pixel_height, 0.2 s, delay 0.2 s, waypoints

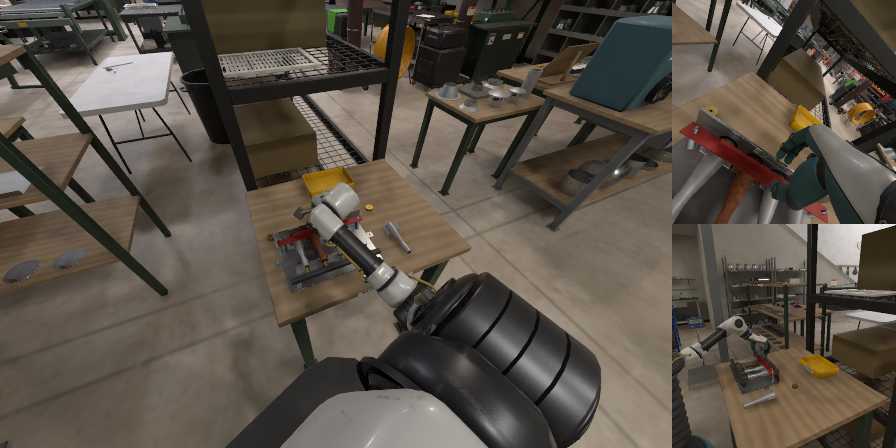R -49 576 550, -4 99 10, -38 -10 92, 30, tips 15 25 124, 24 69 126, 6 70 125, -10 40 66, -22 40 59. Base. Head -42 47. Camera 682, 0 73 68, 100 0 0

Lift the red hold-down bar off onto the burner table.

R320224084500500500487t500508500i500492499m500493499r500500500l500500500 B500500500
